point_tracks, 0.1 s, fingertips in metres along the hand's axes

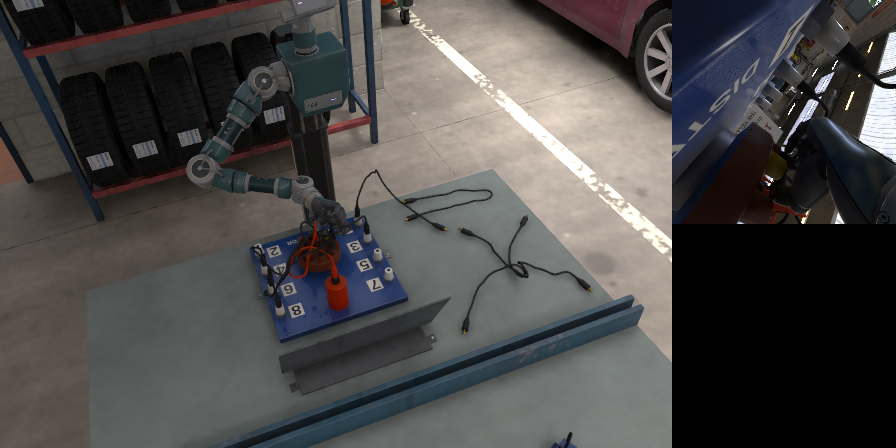R -14 35 1716, -7 68 -73, 100 -1 -10, 14, tips 18 27 107, 18 67 108, 6 45 68, -10 41 61, -22 40 55. Base. Camera 1283, -9 -73 -68
0: (333.1, 207.8, 1.803)
1: (324.6, 235.0, 1.717)
2: (336.1, 234.9, 1.714)
3 thumb: (0.018, 0.027, 0.107)
4 index: (0.018, 0.067, 0.108)
5 middle: (0.006, 0.045, 0.068)
6 ring: (-0.010, 0.041, 0.061)
7 little: (-0.022, 0.040, 0.055)
base: (0.000, 0.000, 0.000)

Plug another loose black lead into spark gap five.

0: (333.1, 207.8, 1.803)
1: (324.5, 235.0, 1.717)
2: (336.2, 234.9, 1.714)
3 thumb: (0.017, 0.027, 0.107)
4 index: (0.017, 0.067, 0.108)
5 middle: (0.006, 0.044, 0.073)
6 ring: (-0.010, 0.041, 0.063)
7 little: (-0.021, 0.040, 0.056)
